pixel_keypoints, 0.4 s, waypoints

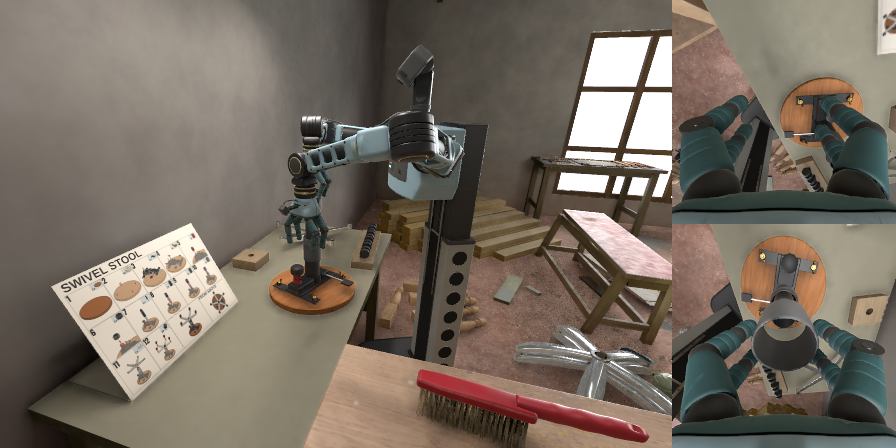R -82 -108 1141, -2 94 34, -91 -16 38, 56, tips 19 -35 131, 19 38 131, -19 37 131, -19 -35 131. L -86 50 945, -2 94 34, -77 -23 59, 75, tips 19 46 131, 19 -45 131, -19 -46 132, -19 45 131. Base. Camera 670, 2 -94 -34

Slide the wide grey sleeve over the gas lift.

R475432519483483523468479517t500507500i500489499m500491499r500509499 L468464500457517503482532497t500500500i500499500m500499500r500500500 B500500500
